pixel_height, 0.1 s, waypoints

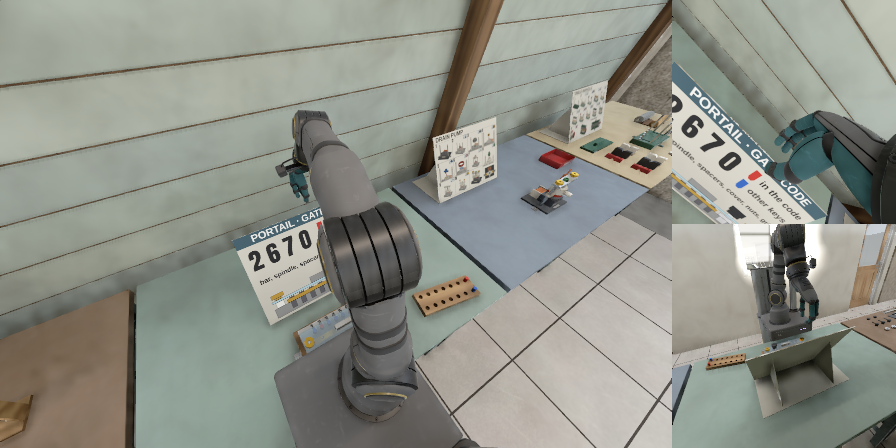R -89 417 487, 12 98 -19, -51 22 83, 24, tips 13 21 105, 20 58 105, 5 57 105. Base. Camera 763, 0 74 68, 100 0 0

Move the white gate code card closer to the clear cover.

R306198353517499511501t500500500i500500500m500500500 B500499500
